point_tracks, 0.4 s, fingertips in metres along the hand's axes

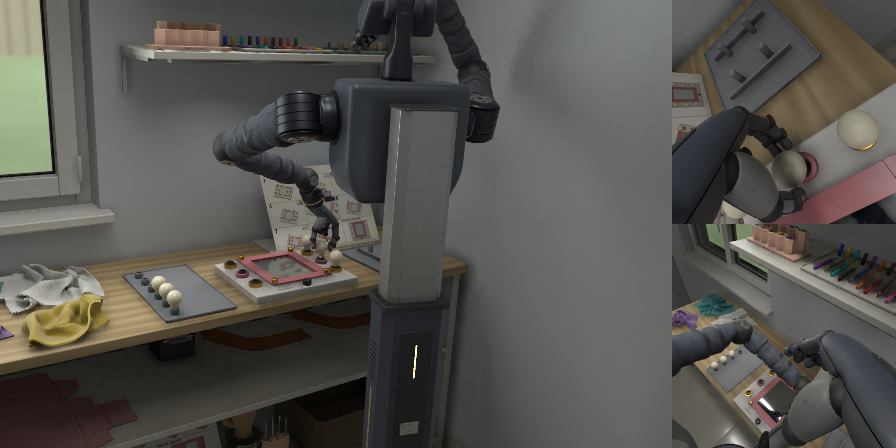R 100 -469 1757, -30 94 -16, -85 -19 49, 96, tips 15 -12 123, 21 106 124, 4 106 125, -13 107 122, -28 104 102. L -45 68 2100, -24 96 14, -79 -11 -60, 42, tips 15 -18 124, 23 -76 125, 6 -75 125, -10 -41 63, -22 -39 58. Base. Camera 1503, 5 -96 -28
0: (386.4, 4.2, 1.777)
1: (392.9, 45.9, 1.728)
2: (354.1, 43.4, 1.785)
3 thumb: (0.015, -0.012, 0.123)
4 index: (0.021, 0.106, 0.124)
5 middle: (0.004, 0.106, 0.125)
6 ring: (-0.013, 0.107, 0.122)
7 little: (-0.028, 0.104, 0.102)
10: (329.9, 207.9, 2.083)
11: (312.7, 243.8, 2.081)
12: (328.6, 245.6, 2.118)
13 thumb: (0.015, -0.018, 0.124)
14 index: (0.023, -0.076, 0.125)
15 middle: (0.006, -0.075, 0.125)
16 ring: (-0.010, -0.041, 0.063)
17 little: (-0.022, -0.039, 0.058)
base: (0.000, 0.000, 0.000)

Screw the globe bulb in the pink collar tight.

0: (386.1, 4.2, 1.776)
1: (392.7, 45.9, 1.728)
2: (353.9, 43.5, 1.785)
10: (324.0, 206.8, 2.095)
11: (318.4, 245.5, 2.069)
12: (322.5, 244.3, 2.131)
13 thumb: (0.016, -0.018, 0.124)
15 middle: (0.006, -0.075, 0.126)
16 ring: (-0.010, -0.041, 0.065)
17 little: (-0.021, -0.039, 0.059)
